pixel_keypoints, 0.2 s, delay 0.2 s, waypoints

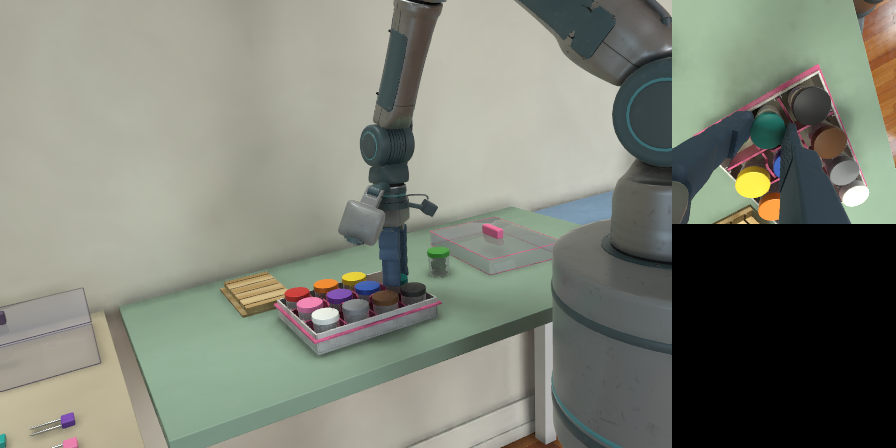R 105 102 1123, 6 98 17, -34 18 -92, 39. Base. Camera 482, -10 -95 -28

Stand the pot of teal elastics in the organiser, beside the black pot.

R552485500560572505550588494 B500500500
